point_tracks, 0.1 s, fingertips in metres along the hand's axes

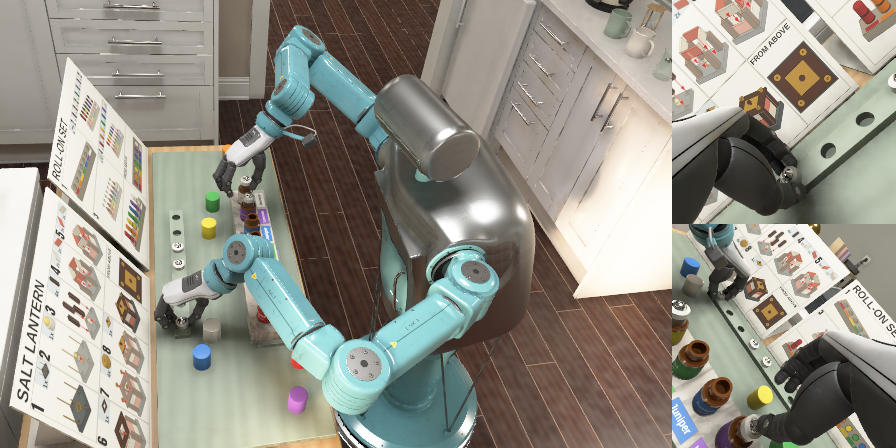R -202 -78 1291, -19 74 65, -83 23 -50, 39, tips 15 20 125, 21 74 126, 4 74 126. L -294 181 1159, -21 72 66, 95 0 30, 18, tips 15 -29 124, 21 -61 125, 4 -64 126. Base. Camera 996, 13 -72 -68
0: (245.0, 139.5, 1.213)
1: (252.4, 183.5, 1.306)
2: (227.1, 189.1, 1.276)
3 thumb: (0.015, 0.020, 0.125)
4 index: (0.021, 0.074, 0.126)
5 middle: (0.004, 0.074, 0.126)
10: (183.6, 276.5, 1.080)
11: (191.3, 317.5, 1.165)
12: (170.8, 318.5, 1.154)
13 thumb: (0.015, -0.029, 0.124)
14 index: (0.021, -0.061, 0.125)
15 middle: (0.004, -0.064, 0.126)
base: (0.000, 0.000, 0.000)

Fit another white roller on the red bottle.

0: (224.4, 142.6, 1.186)
1: (233.6, 187.6, 1.278)
2: (206.9, 192.7, 1.250)
4 index: (0.021, 0.073, 0.126)
5 middle: (0.004, 0.073, 0.126)
10: (183.5, 276.5, 1.079)
11: (187.0, 317.7, 1.162)
12: (175.1, 318.3, 1.156)
13 thumb: (0.017, -0.044, 0.120)
14 index: (0.020, -0.051, 0.122)
15 middle: (0.005, -0.058, 0.124)
